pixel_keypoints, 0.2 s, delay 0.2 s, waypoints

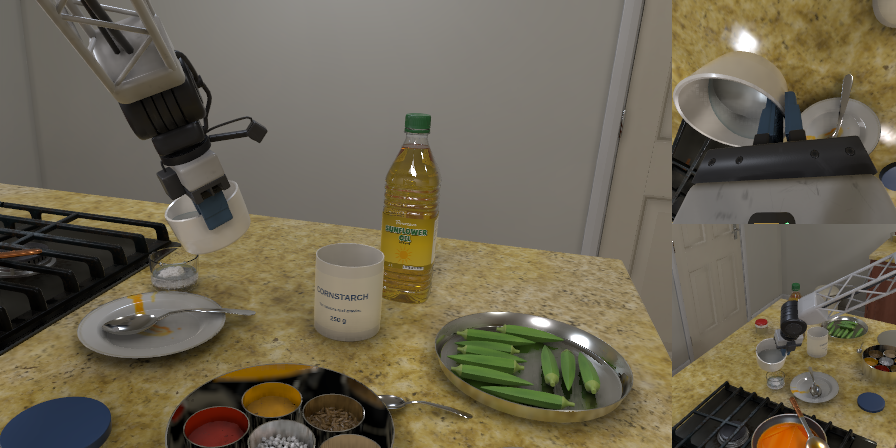R -175 -13 850, 27 81 53, 52 34 -79, 7. Camera 376, 4 -95 -30

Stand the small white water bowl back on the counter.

R385366530402476518406483525
